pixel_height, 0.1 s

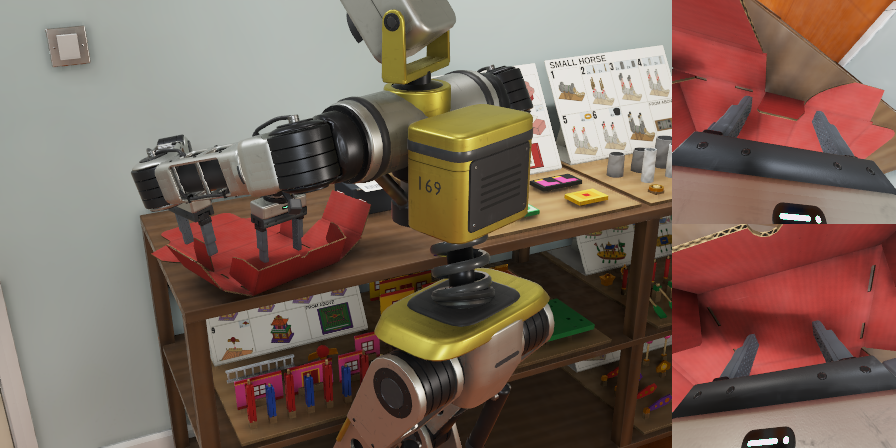R -145 681 1503, -3 100 4, -77 0 -64, 76. L -315 658 1502, 13 99 6, -65 4 76, 85. Base. Camera 718, -2 38 92, 100 4 0

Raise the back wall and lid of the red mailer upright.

R280257019500500500500 L200249044500500500492 B500500500
